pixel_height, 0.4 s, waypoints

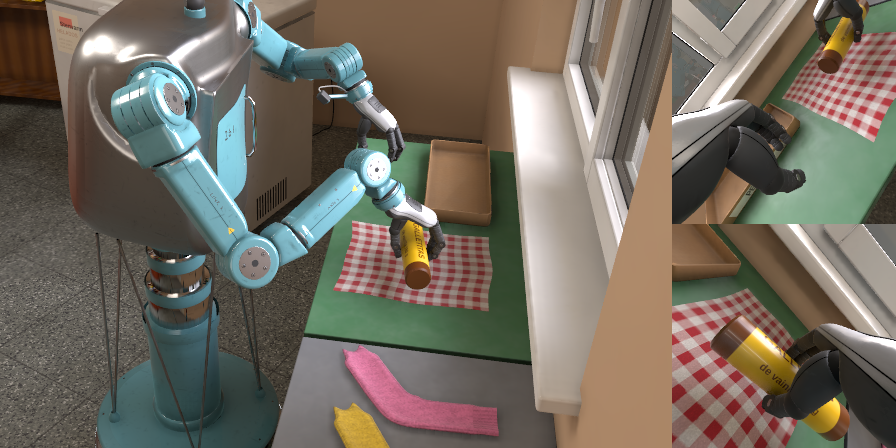R 186 895 1309, 0 100 0, 100 0 0, 40, tips 14 18 124, 21 73 125, 4 73 125. L 123 836 1599, 0 100 0, -89 0 46, 40, tips 15 -20 124, 21 -74 125, 4 -74 125. Base. Camera 955, 2 54 84, 100 -4 0

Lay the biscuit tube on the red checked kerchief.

R413243054500518500486t500512498i500492498m500495499 L376155119500500500501t500500500i500500500m500500500 B500500500
